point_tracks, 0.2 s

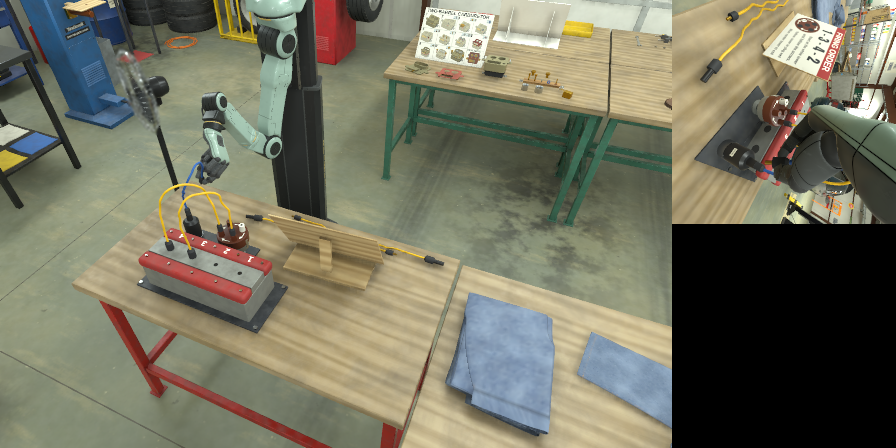R -465 -163 1592, -60 78 15, 72 62 -32, 3, tips 17 41 148, 22 72 150, 8 54 76, -14 52 68. Base. Camera 1186, -2 -74 -67
0: (221.5, 148.6, 1.574)
1: (200.1, 174.4, 1.596)
2: (204.1, 178.2, 1.588)
3: (0.017, 0.041, 0.148)
4: (0.022, 0.072, 0.150)
5: (0.008, 0.054, 0.076)
6: (-0.014, 0.052, 0.068)
base: (0.000, 0.000, 0.000)

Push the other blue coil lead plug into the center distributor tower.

0: (227.4, 152.9, 1.544)
1: (207.6, 181.5, 1.560)
2: (211.7, 184.5, 1.553)
3: (0.024, 0.076, 0.133)
4: (0.028, 0.038, 0.134)
